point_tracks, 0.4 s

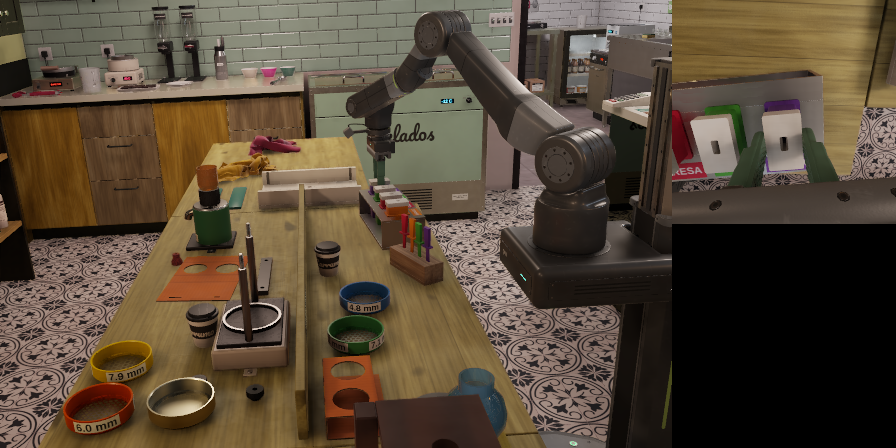R 126 -131 1922, 4 94 34, -17 -33 93, 33. Base. Camera 657, -4 -94 -34
0: (377.5, 137.8, 1.881)
1: (380.3, 180.6, 1.897)
2: (376.1, 175.8, 1.947)
base: (0.000, 0.000, 0.000)

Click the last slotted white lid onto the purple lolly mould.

0: (377.9, 143.4, 1.887)
1: (380.4, 185.7, 1.907)
2: (376.9, 181.5, 1.948)
